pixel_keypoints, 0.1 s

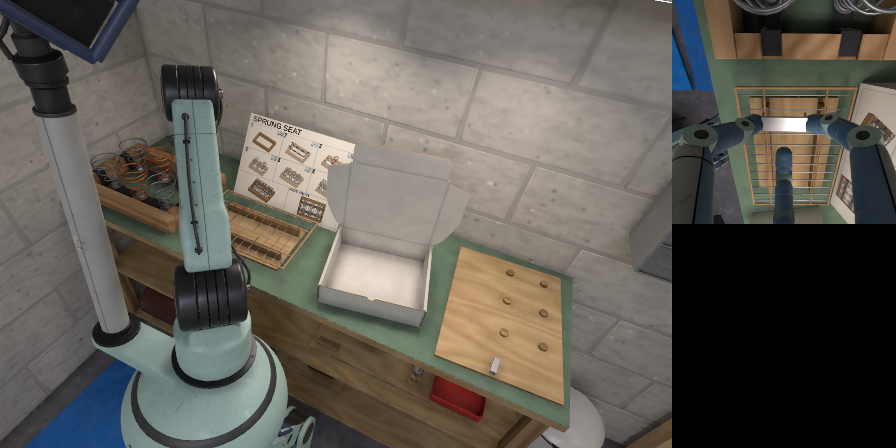R -416 -132 1233, -7 74 67, 81 -34 47, 40, tips 0 -31 146, 27 16 146, -18 10 143. Base. Camera 1715, 7 -74 -67

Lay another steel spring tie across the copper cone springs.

R360386500359439503374432497t500508498i492489496m500500500 B500534499
